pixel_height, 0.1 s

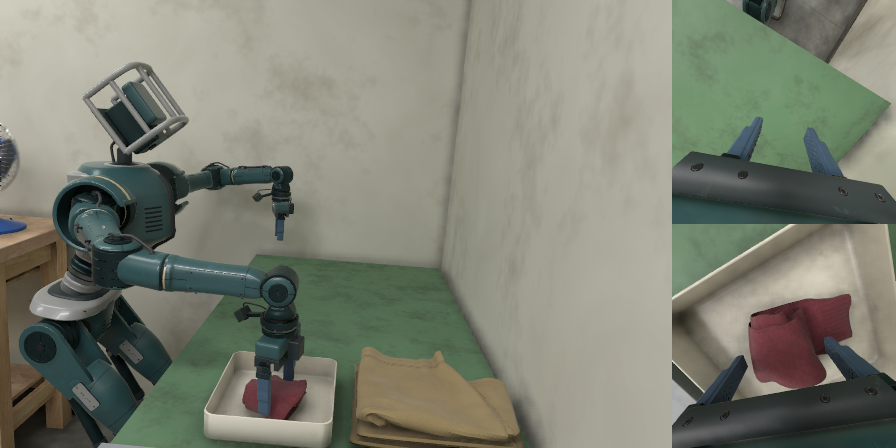R -75 508 921, 1 100 6, 28 -6 96, 107. L -169 413 1812, 0 100 0, -21 0 98, 58. Base. Camera 551, 1 20 98, 100 -7 0

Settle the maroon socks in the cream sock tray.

R276393036499500500500 L278234138 B500500500
